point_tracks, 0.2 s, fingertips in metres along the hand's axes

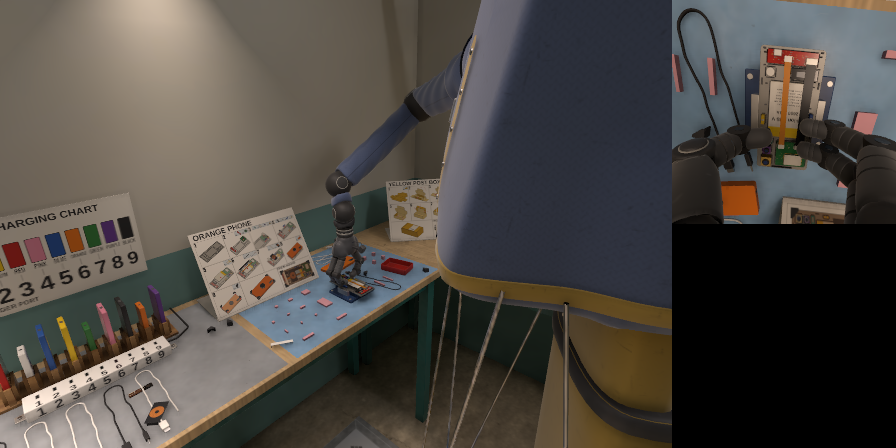R 43 205 1325, 7 94 34, -70 29 -65, 30, tips 0 -25 159, 15 27 161, -15 27 161. Base. Camera 676, -5 -94 -33
0: (345.0, 248.9, 1.284)
1: (351.3, 276.2, 1.341)
2: (342.1, 281.4, 1.309)
3 thumb: (0.000, -0.025, 0.159)
4 index: (0.015, 0.027, 0.161)
5 middle: (-0.015, 0.027, 0.161)
base: (0.000, 0.000, 0.000)

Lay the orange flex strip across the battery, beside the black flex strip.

0: (346.1, 250.1, 1.267)
1: (352.2, 277.9, 1.323)
2: (343.4, 282.9, 1.292)
3 thumb: (0.000, -0.025, 0.160)
4 index: (0.015, 0.025, 0.161)
5 middle: (-0.015, 0.024, 0.160)
